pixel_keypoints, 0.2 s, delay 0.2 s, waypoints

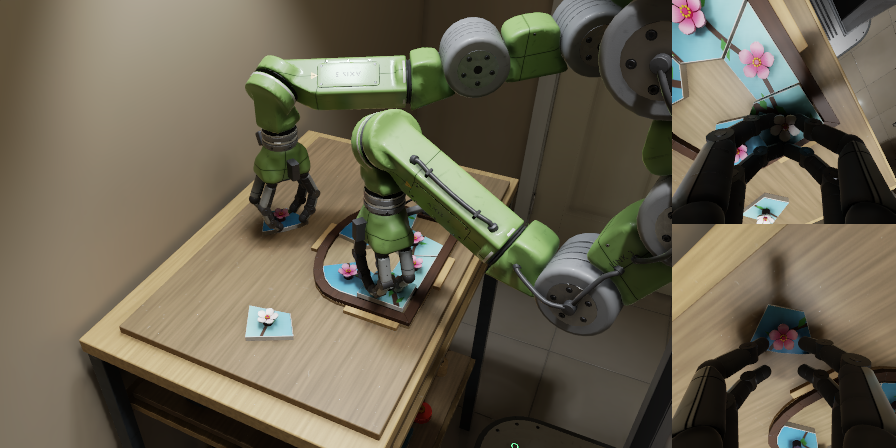R -90 -16 1150, 2 80 60, 86 -32 40, 32, tips 18 -24 147, 18 24 146, -18 24 147, -18 -24 147. L 71 94 995, 2 81 58, 44 52 -73, 14, tips 18 16 145, 18 -14 145, -18 -5 142, -18 6 141. Base. Camera 1566, -2 -80 -60

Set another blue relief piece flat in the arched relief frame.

R445408506436500504463484506t500499499i500501501m500500500r500499500 L546502502549599509542587499t500484493i500521491m500513493r500487494 B500500500
